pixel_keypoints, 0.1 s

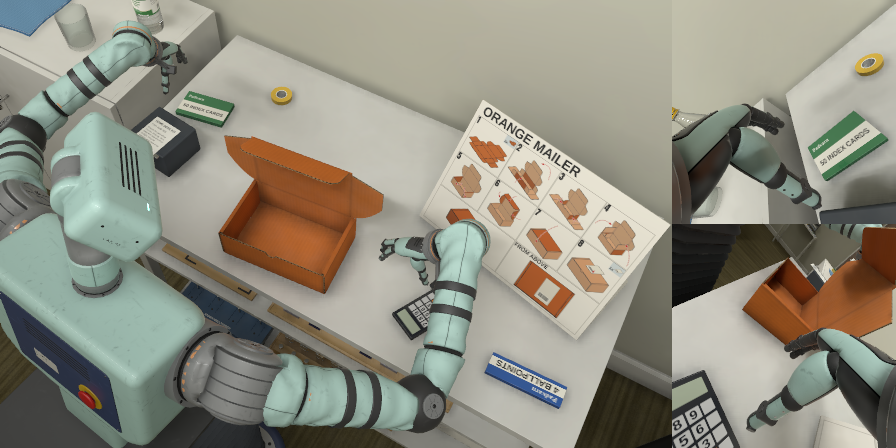R 136 89 1328, -1 54 84, -81 -49 31, 81, tips 13 -10 103, 17 89 104, 3 89 105. L -375 -347 1540, 0 53 85, -27 81 -51, 81, tips 13 11 103, 18 -89 104, 3 -89 106. Base. Camera 1989, 0 -55 -84

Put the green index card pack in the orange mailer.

R582532486595603484556555489t500500500i500500500m500501500 L334211502337294502354250501t500500501i500500500m500501499 B500500500
